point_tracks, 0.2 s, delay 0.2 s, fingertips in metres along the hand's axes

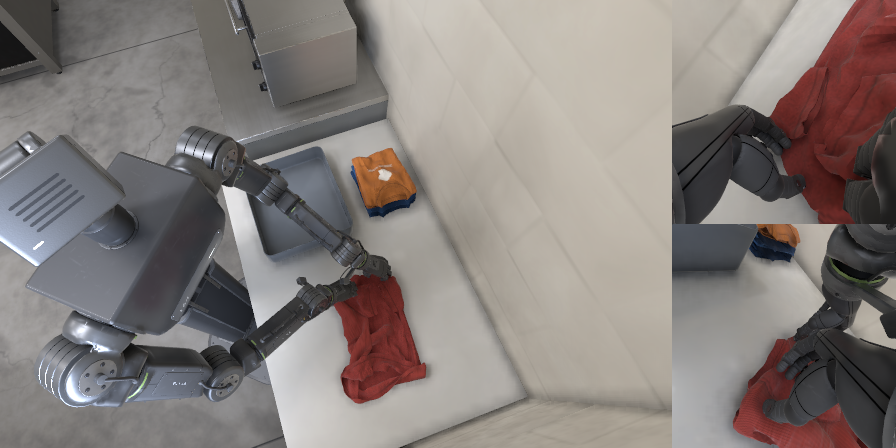R 17 216 1193, 6 39 92, 83 -53 18, 33, tips 12 16 104, 18 62 105, 3 62 105, -11 63 102, -23 64 92. L 130 172 1219, 5 39 92, -99 -13 11, 33, tips 13 -17 104, 17 -62 105, 3 -62 105, -11 -62 102, -23 -64 91. Base. Camera 1208, -5 -40 -92
0: (338.3, 281.0, 1.083)
1: (333.3, 295.1, 1.189)
2: (347.0, 285.7, 1.198)
3 thumb: (0.012, 0.016, 0.104)
4 index: (0.018, 0.062, 0.105)
5 middle: (0.003, 0.062, 0.105)
6 ring: (-0.011, 0.063, 0.102)
7 little: (-0.023, 0.064, 0.092)
10: (376.6, 264.9, 1.109)
11: (366.5, 274.4, 1.222)
12: (382.5, 276.7, 1.216)
13 thumb: (0.013, -0.017, 0.104)
14 index: (0.017, -0.062, 0.105)
15 middle: (0.003, -0.062, 0.105)
16 ring: (-0.011, -0.062, 0.102)
17 little: (-0.023, -0.064, 0.091)
base: (0.000, 0.000, 0.000)

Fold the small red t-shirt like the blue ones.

0: (338.3, 281.4, 1.087)
1: (333.5, 295.3, 1.192)
2: (346.8, 286.1, 1.202)
3 thumb: (0.013, 0.017, 0.104)
4 index: (0.018, 0.061, 0.105)
5 middle: (0.003, 0.061, 0.105)
6 ring: (-0.011, 0.061, 0.102)
7 little: (-0.023, 0.062, 0.092)
10: (376.3, 265.3, 1.112)
11: (366.4, 274.7, 1.225)
12: (382.1, 277.0, 1.220)
13 thumb: (0.013, -0.018, 0.104)
14 index: (0.017, -0.061, 0.105)
15 middle: (0.003, -0.061, 0.105)
16 ring: (-0.011, -0.061, 0.102)
17 little: (-0.023, -0.063, 0.091)
